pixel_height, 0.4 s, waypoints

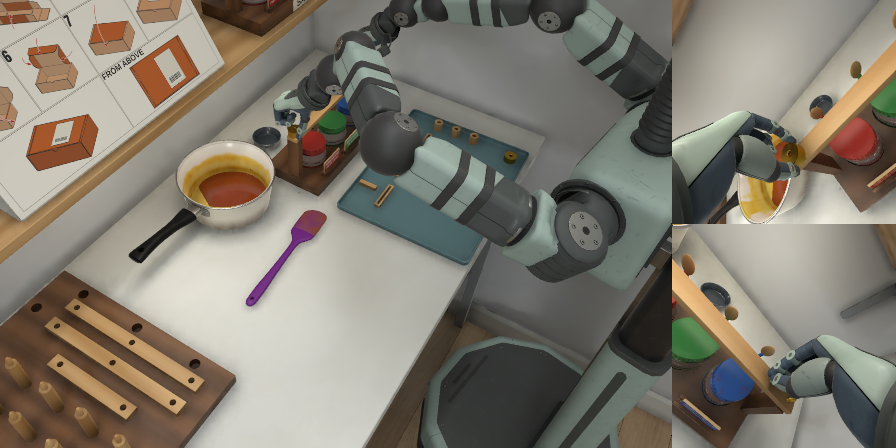R 73 824 1176, 0 100 1, -86 -1 52, 0, tips 13 37 104, 20 41 105, 6 40 104, -8 36 47. L -57 823 964, -1 100 -1, 86 0 -51, 9, tips 4 -23 105, 21 -53 106, 6 -37 59, -8 -35 52. Base. Camera 971, 3 76 65, 100 -3 0

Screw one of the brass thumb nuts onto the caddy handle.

R355071140499500499500t501512495i498494498m498495497r500499500 L293128147501500500496t492498500i507501500m500500500r500500500 B500501500
